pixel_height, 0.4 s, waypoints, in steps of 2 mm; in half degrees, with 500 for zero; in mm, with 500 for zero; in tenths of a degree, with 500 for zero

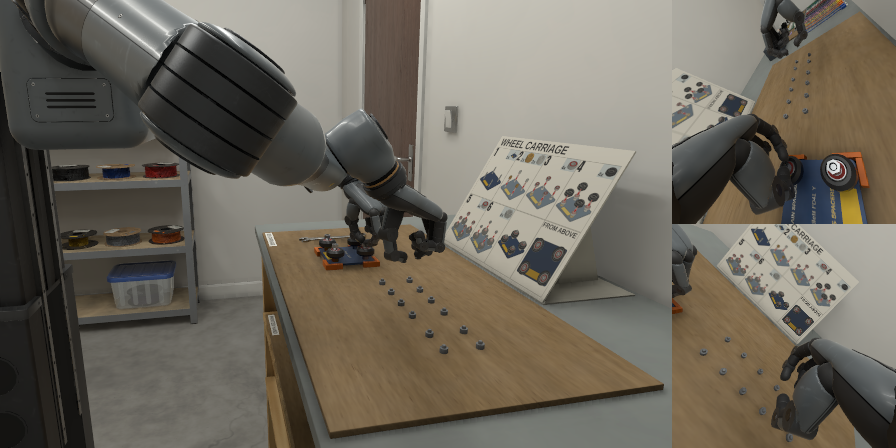R 122 244 763, 0 100 0, 93 0 38, 8, tips 17 29 108, 25 64 109, 6 43 75, -13 40 66. L 65 292 1028, 1 100 1, -72 0 70, 0, tips 17 -33 107, 25 -56 109, 6 -44 67, -13 -41 59. Base. Camera 1243, 0 23 97, 100 0 0

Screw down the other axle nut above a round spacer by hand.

R412261499500501500501t499499500i499500500m500500500r500500499 L367245474500599500499t501491496i499509495m500500497r500499499 B500500500
